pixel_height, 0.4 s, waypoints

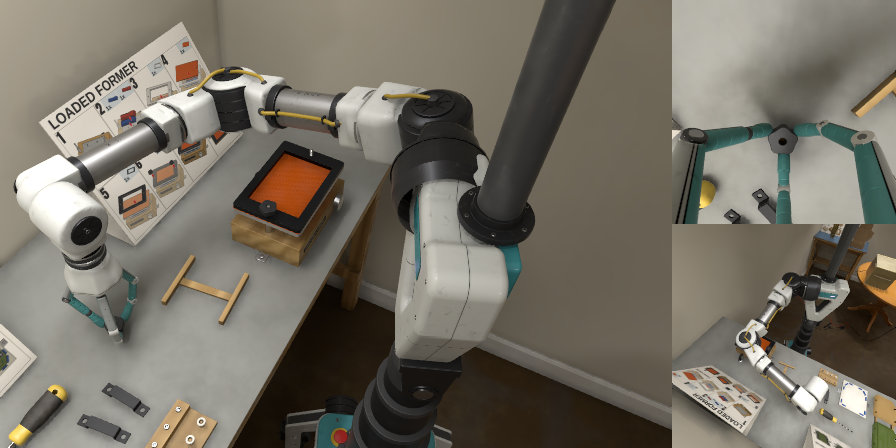R -322 901 514, 0 100 0, 100 0 -7, 30, tips 0 -22 198, 17 10 199, -19 11 199. Base. Camera 930, 7 75 66, 100 -9 0

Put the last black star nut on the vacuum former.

R159269084499425500485t500510497i487492495m513492495 B500500500
